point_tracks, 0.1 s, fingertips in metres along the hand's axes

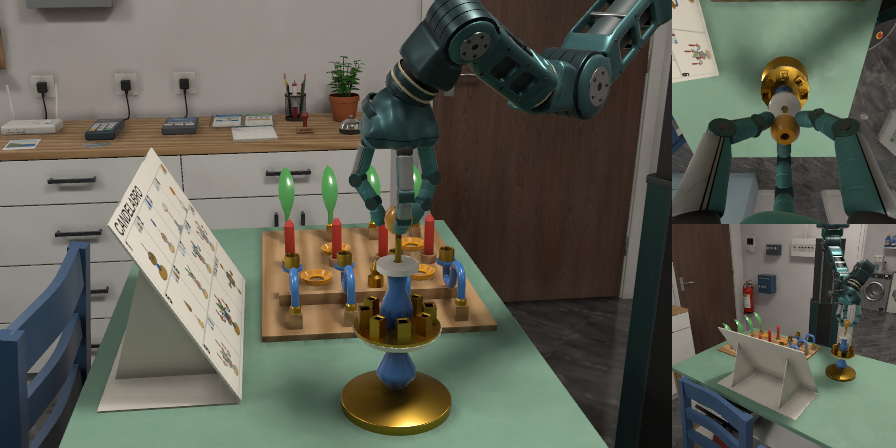R 77 -9 959, 1 95 32, 91 13 -40, 29, tips 0 -22 152, 20 12 152, -20 11 152. Base. Camera 571, -1 -95 -32
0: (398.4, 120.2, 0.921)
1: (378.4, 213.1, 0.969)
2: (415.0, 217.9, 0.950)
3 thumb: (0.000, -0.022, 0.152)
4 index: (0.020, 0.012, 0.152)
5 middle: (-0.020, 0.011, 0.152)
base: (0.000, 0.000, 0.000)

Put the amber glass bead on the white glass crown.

0: (398.3, 130.2, 0.925)
1: (383.9, 222.9, 0.970)
2: (409.0, 226.4, 0.956)
3 thumb: (0.000, -0.003, 0.143)
4 index: (-0.001, 0.000, 0.140)
5 middle: (0.003, -0.002, 0.140)
